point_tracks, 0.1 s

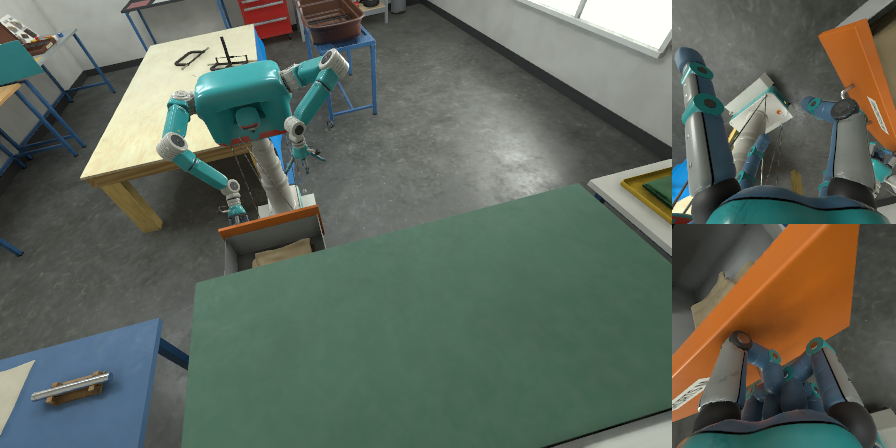R -443 36 1450, 26 97 2, -14 2 99, 0, tips 0 -9 74, 10 0 60, 0 3 66, -10 0 60. L -142 -260 1419, 13 64 76, 33 69 -64, 53, tips 0 34 123, 93 0 112, 0 -33 123, -92 0 112. Base. Camera 1190, -12 -64 -76
0: (234.2, 206.1, 1.448)
1: (240.6, 230.7, 1.440)
2: (241.2, 230.7, 1.460)
3: (0.000, -0.009, 0.074)
4: (0.010, 0.000, 0.060)
5: (0.000, 0.003, 0.066)
6: (-0.010, 0.000, 0.060)
10: (298.7, 144.9, 1.328)
11: (306.5, 171.2, 1.396)
12: (302.2, 162.1, 1.443)
13: (0.000, 0.034, 0.123)
14: (0.093, 0.000, 0.112)
15: (0.000, -0.033, 0.123)
16: (-0.092, 0.000, 0.112)
base: (0.000, 0.000, 0.000)

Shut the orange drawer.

0: (234.2, 206.2, 1.447)
1: (240.5, 230.9, 1.439)
2: (241.2, 230.8, 1.459)
3: (0.000, 0.003, 0.113)
4: (0.013, 0.000, 0.022)
5: (0.000, 0.008, 0.018)
6: (-0.015, 0.000, 0.020)
14: (0.096, 0.000, 0.108)
15: (0.000, -0.033, 0.122)
16: (-0.096, 0.000, 0.108)
